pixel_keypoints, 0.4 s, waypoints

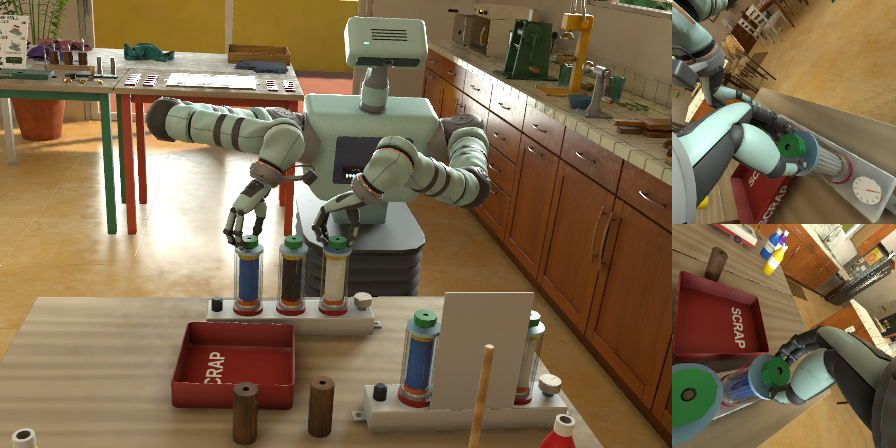R -168 31 1336, -6 93 37, -69 23 -69, 30, tips 5 17 104, 21 60 105, 5 60 105. L 2 33 1359, -6 93 37, 97 14 -18, 30, tips 16 -17 105, 21 -59 105, 6 -60 104. Base. Camera 1518, 7 -93 -37

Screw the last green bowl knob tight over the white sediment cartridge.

R412434499414514508409532491t506494500i500506500m500506500 L504436500512519516486528484t497505500i500492500m500494500 B500500500
